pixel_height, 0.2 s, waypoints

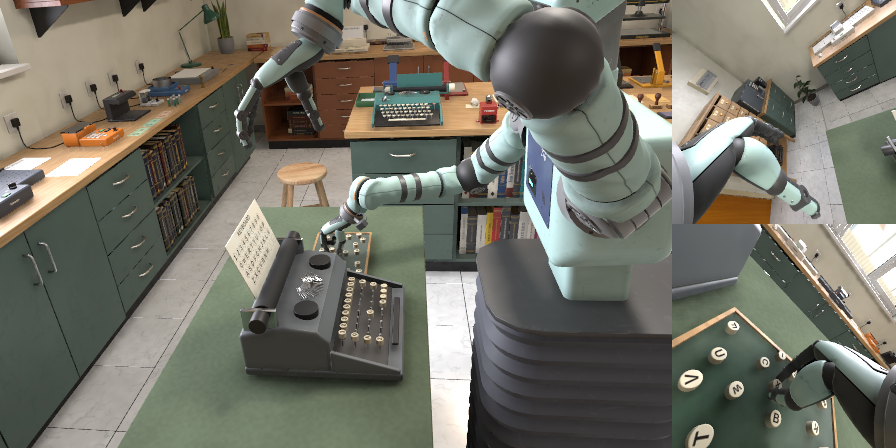R -55 724 1233, 0 100 0, -97 0 23, 3, tips 13 29 104, 13 52 106, 5 37 58. L -83 202 664, 0 100 0, 92 0 39, 81, tips 13 10 103, 18 -89 104, 3 -90 105. Base. Camera 746, -3 46 89, 100 7 0

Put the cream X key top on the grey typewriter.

R334246045500500501498t501506498i501494499m500500498 L282130545500501500500 B500500500
